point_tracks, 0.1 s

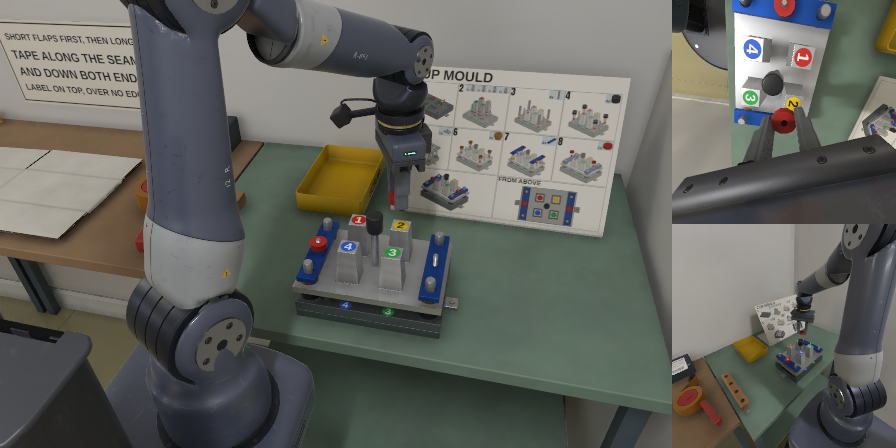R 97 -45 841, 5 80 60, -17 -59 79, 28. Base. Camera 681, -5 -79 -61
0: (398.5, 125.3, 0.768)
1: (401.1, 202.9, 0.822)
2: (393.0, 186.3, 0.860)
base: (0.000, 0.000, 0.000)

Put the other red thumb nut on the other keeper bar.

0: (421.9, 139.0, 0.762)
1: (424.0, 214.1, 0.820)
2: (413.0, 201.1, 0.849)
